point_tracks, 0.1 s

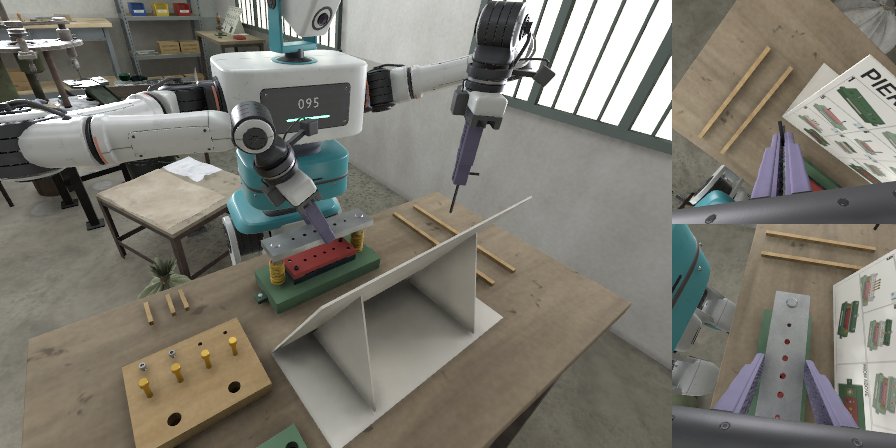R -34 8 695, 35 59 73, 55 50 -66, 56. L 244 -93 669, -4 82 57, -14 56 -82, 4. Base. Camera 539, 4 -82 -58
0: (292.5, 188.2, 0.607)
1: (309.0, 218.0, 0.720)
2: (328.4, 236.9, 0.670)
10: (475.7, 114.7, 0.601)
11: (460.1, 178.7, 0.660)
12: (458.0, 173.2, 0.679)
base: (0.000, 0.000, 0.000)

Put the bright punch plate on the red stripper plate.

0: (292.1, 196.2, 0.616)
1: (309.7, 225.3, 0.726)
2: (326.3, 241.9, 0.683)
10: (475.5, 114.5, 0.601)
11: (459.8, 178.0, 0.661)
12: (458.1, 173.5, 0.678)
